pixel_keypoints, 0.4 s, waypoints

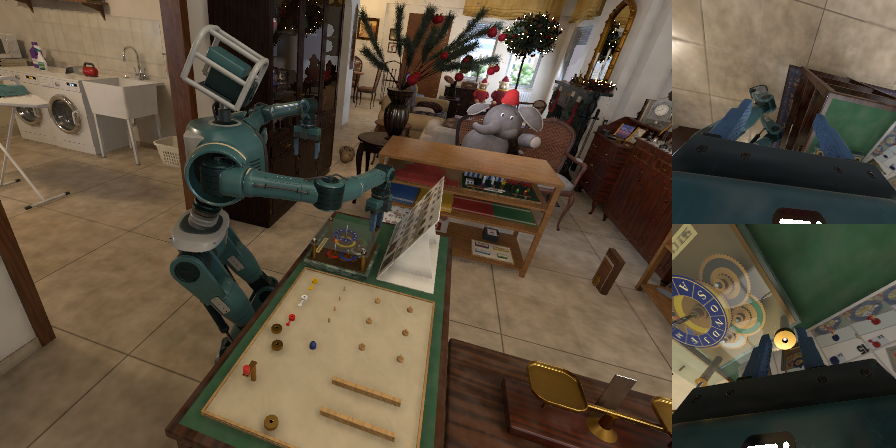R 147 8 1298, -8 87 49, 60 -35 72, 36. L -133 -313 1560, -9 88 47, 95 22 -24, 86. Base. Camera 714, 9 -88 -47

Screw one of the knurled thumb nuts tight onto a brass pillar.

R543458500541507498536496503
